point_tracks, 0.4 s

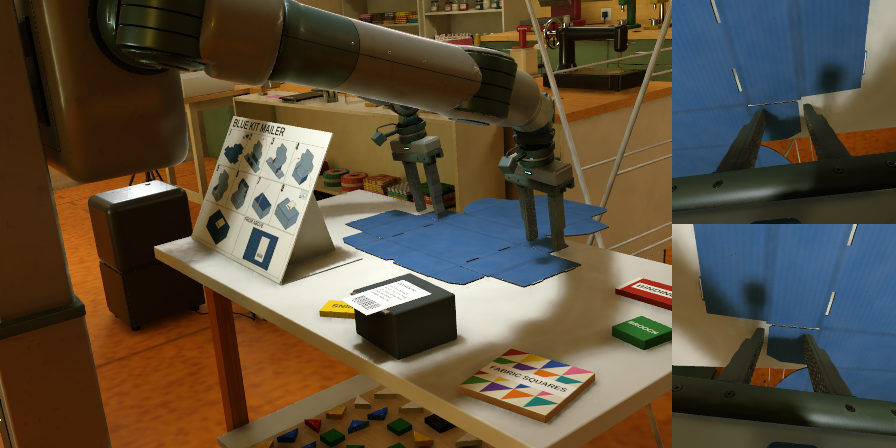R 405 28 1469, 21 87 44, -54 -27 79, 56. L 217 -39 1753, 26 92 29, -53 -12 84, 56. Base. Camera 516, -10 -95 -29
0: (538.1, 182.0, 1.416)
1: (559.2, 243.2, 1.438)
2: (529.2, 231.9, 1.499)
10: (417.0, 156.9, 1.718)
11: (418.5, 204.4, 1.785)
12: (439.3, 207.7, 1.721)
base: (0.000, 0.000, 0.000)

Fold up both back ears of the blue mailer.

0: (537.7, 188.8, 1.419)
1: (559.0, 249.6, 1.442)
2: (529.0, 238.2, 1.503)
10: (417.3, 162.7, 1.720)
11: (419.0, 209.9, 1.787)
12: (439.8, 213.3, 1.724)
